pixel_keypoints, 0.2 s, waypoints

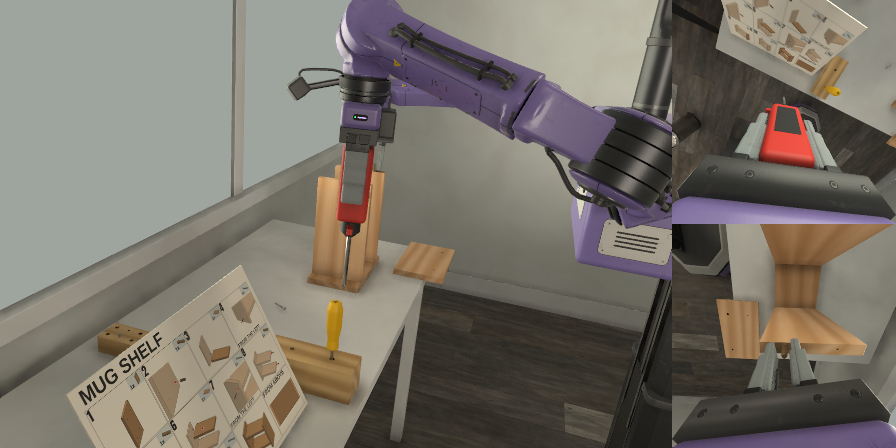R 112 -172 1614, -7 94 34, -99 -10 6, 20. L 24 -49 773, -9 93 35, 8 -34 94, 46. Base. Camera 1458, 7 -94 -34

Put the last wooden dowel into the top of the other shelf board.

R542340496543402496532400496 L525315501516437495515454507 B500500501
